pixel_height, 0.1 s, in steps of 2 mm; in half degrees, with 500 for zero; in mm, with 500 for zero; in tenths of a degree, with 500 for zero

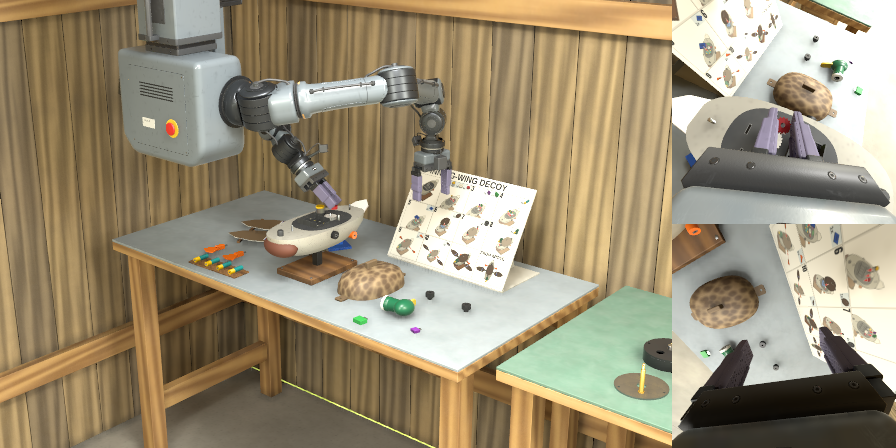R 258 887 2743, 0 100 -1, 81 1 58, 94. L -18 933 2810, 65 68 -35, -46 -2 -89, 20. Base. Camera 1941, 0 34 94, 100 1 0

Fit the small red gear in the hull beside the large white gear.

R430192526500500500500 L337204498501499497480 B500500500
